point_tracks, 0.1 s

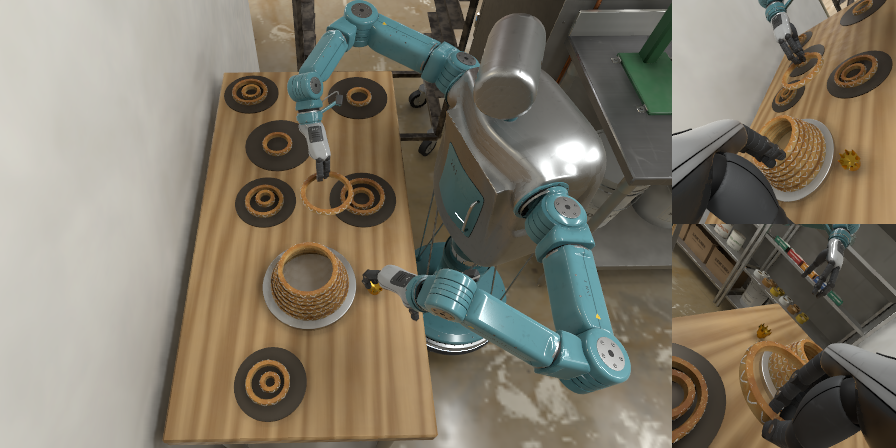R -36 -136 1227, 3 64 77, 19 75 -63, 7, tips 15 35 124, 21 56 126, 5 57 125. L 118 153 961, -1 54 84, 74 57 -36, 96, tips 15 10 124, 21 -102 126, 4 -104 126. Base. Camera 1976, 1 -54 -84
0: (319.0, 136.1, 1.134)
1: (320.5, 168.1, 1.235)
2: (322.2, 175.0, 1.218)
3: (0.015, 0.035, 0.124)
4: (0.021, 0.056, 0.126)
5: (0.005, 0.057, 0.125)
10: (399.2, 270.4, 0.861)
11: (414.4, 314.7, 0.940)
12: (370.7, 279.6, 0.982)
13: (0.015, 0.010, 0.124)
14: (0.021, -0.102, 0.126)
15: (0.004, -0.104, 0.126)
base: (0.000, 0.000, 0.000)

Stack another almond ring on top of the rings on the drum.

0: (314.9, 151.3, 1.097)
1: (316.5, 184.2, 1.196)
2: (317.4, 189.7, 1.183)
3: (0.018, 0.050, 0.119)
4: (0.020, 0.044, 0.121)
5: (0.005, 0.053, 0.123)
10: (399.0, 270.6, 0.861)
11: (414.2, 314.8, 0.941)
12: (370.5, 279.7, 0.983)
14: (0.021, -0.104, 0.125)
